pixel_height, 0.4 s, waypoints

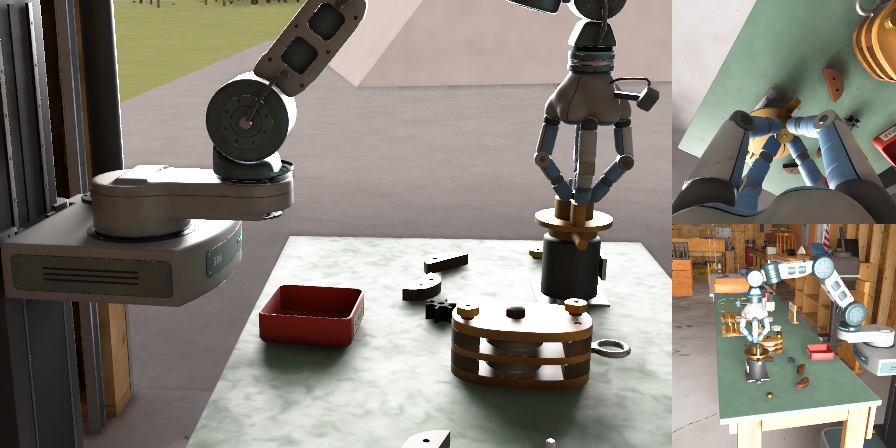R 335 282 1223, -1 100 -1, -98 -1 20, 18, tips 0 -17 157, 18 0 156, 0 20 157, -19 0 157. Base. Camera 449, 0 26 97, 100 0 0

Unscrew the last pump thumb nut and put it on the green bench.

R580188168501491499485t500521488i470500480m499468479r532501479 B500500500
